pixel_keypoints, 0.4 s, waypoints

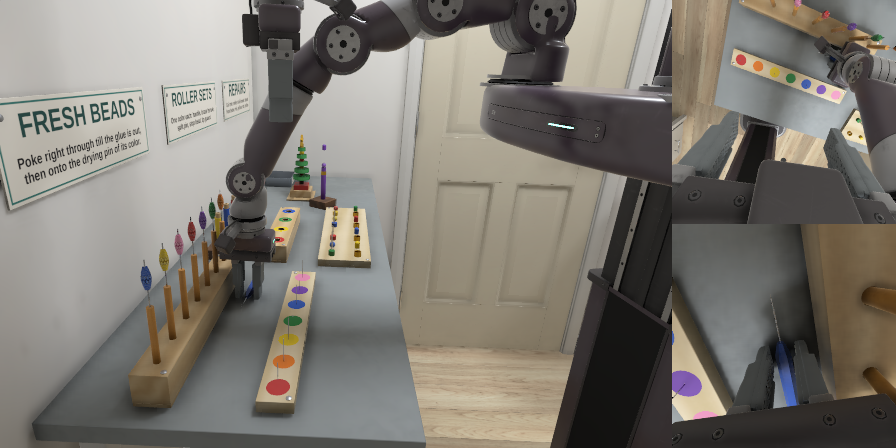R -169 128 834, -5 94 34, -100 -7 4, 25. L -76 -158 588, -3 94 34, -14 -34 93, 94. Base. Camera 421, 3 -94 -34

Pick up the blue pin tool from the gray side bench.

R411511501418598501407597500 L443182500 B500500500
